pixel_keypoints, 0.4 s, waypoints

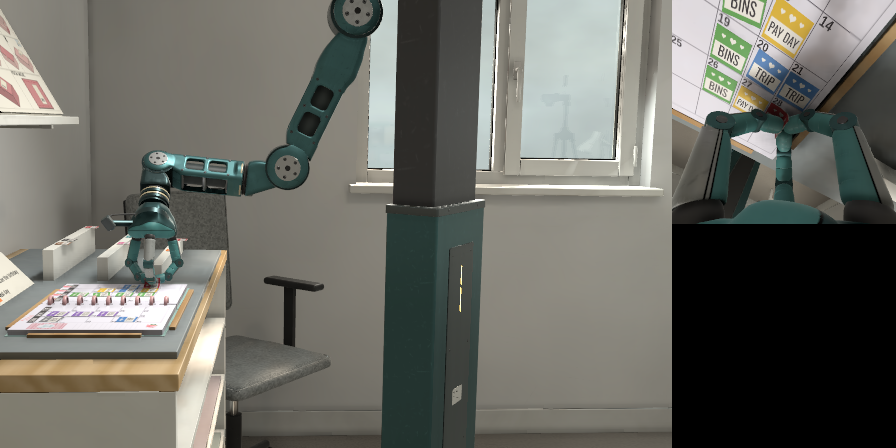R -361 119 1608, -1 100 -2, -8 2 100, 0, tips 0 -10 136, 7 4 137, -7 4 136. Base. Camera 1205, 2 -99 -12

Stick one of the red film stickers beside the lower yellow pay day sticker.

R317501494316592503318590499t500503498i495497496m504498497 B500500500
